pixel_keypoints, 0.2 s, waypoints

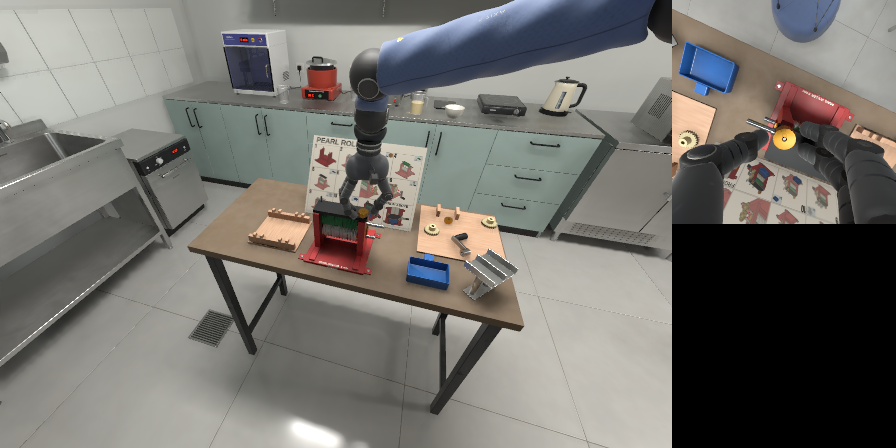R 80 -43 772, 0 77 64, -100 4 -4, 39, tips 0 -31 176, 15 30 178, -15 30 178. Base. Head 2 39. Camera 649, 0 -77 -63

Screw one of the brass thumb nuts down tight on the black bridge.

R530421499537472513517481486t500500500i500500500m500500500 B500500500
